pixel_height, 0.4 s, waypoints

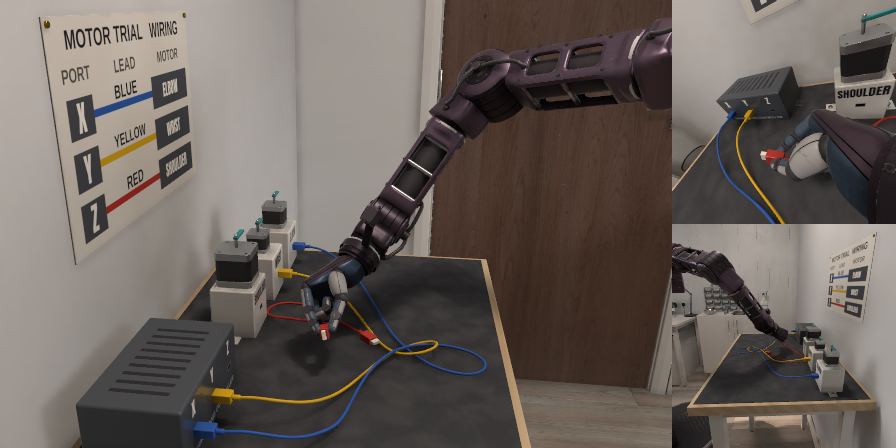R -15 430 774, 3 53 -85, -97 22 10, 0, tips 12 29 104, 13 47 106, 5 37 54, -8 33 49, -17 32 45. Base. Camera 497, 0 34 94, 100 -1 0

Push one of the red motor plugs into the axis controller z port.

R311324076478527476501t504527488i506472485m500500500r500500500l500500500 B500500500
